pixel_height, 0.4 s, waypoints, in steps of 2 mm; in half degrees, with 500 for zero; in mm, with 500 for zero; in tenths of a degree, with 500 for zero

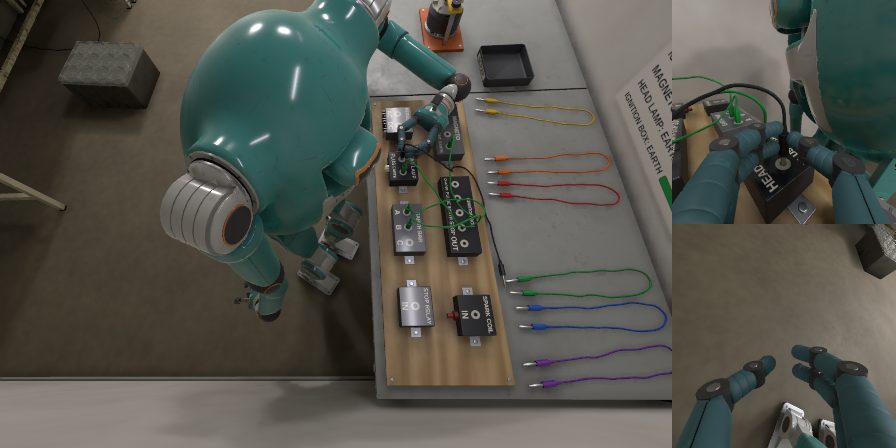R -390 1220 209, -54 74 40, 8 -43 90, 17, tips 0 -18 145, 12 16 146, -12 16 146. L 146 714 484, -64 6 -77, -77 4 64, 5, tips 0 11 145, 12 -9 146, -12 -12 147. Base. Camera 1580, -5 93 36, 100 5 0

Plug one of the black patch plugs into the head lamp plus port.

R248290180500500500501t500500500i500500501m500500501 L405147433500500500509t500504501i500493501m500497500 B500500500
